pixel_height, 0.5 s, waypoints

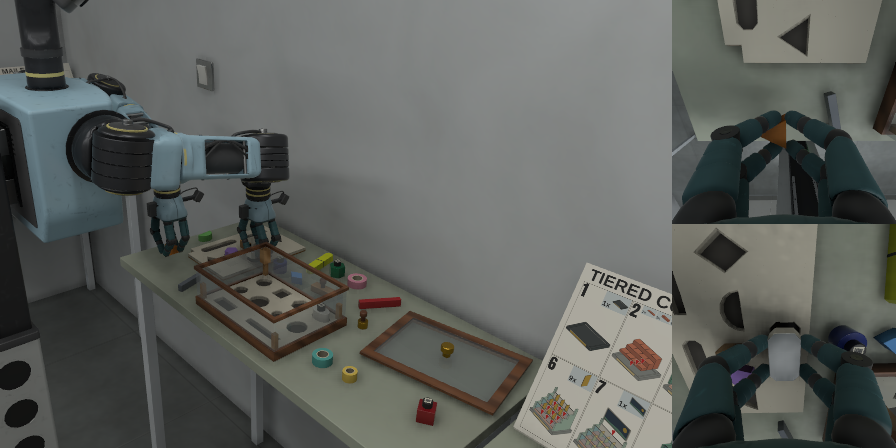R -165 665 1361, 0 100 -1, 68 0 -73, 30, tips 19 -22 131, 19 23 131, -19 23 131, -19 -22 131. L -361 635 1278, 0 100 0, 68 0 -73, 3, tips 19 8 131, 19 -11 131, -19 -9 130, -19 9 130. Base. Camera 704, 2 40 92, 100 -4 0

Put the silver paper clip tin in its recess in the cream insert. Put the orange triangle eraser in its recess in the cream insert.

R258247036500500500485t500505499i500490498m500491498r500510497 L170247069500500500497t500497499i500506498m500503499r500497499 B500500500
